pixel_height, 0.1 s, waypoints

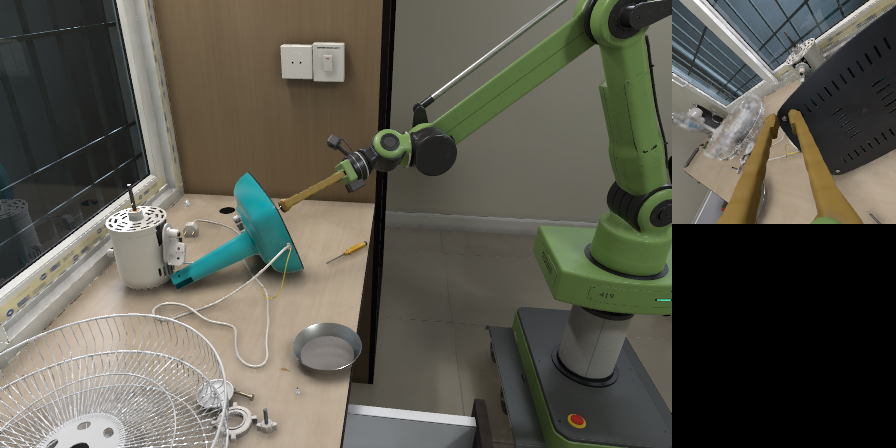R -104 424 909, -85 31 -43, -24 49 83, 16. Camera 606, 0 46 89, 100 0 0

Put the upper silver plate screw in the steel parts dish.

R286203181508501504500
